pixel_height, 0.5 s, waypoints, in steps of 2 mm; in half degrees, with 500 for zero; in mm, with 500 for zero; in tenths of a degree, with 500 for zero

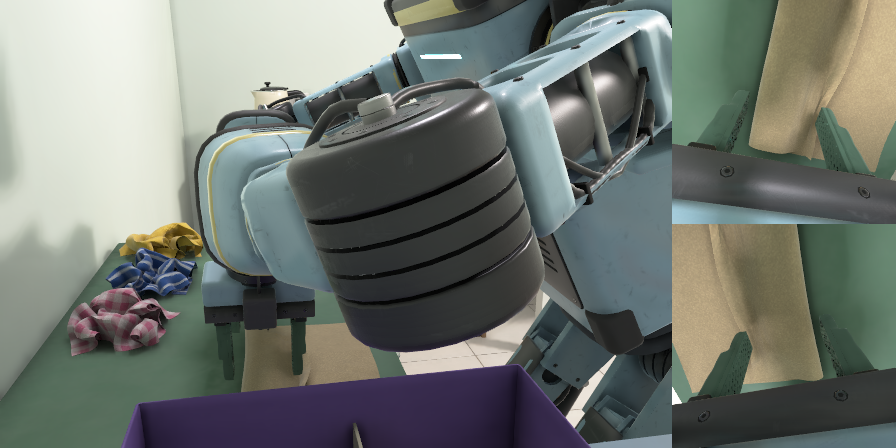R -103 326 683, 0 99 -15, -99 -2 -13, 64. L -92 325 571, -5 99 16, 99 3 13, 64. Base. Camera 1153, -1 28 96, 100 4 0

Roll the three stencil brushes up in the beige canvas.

R262321413499500497500 L261365413501500498500 B500500500
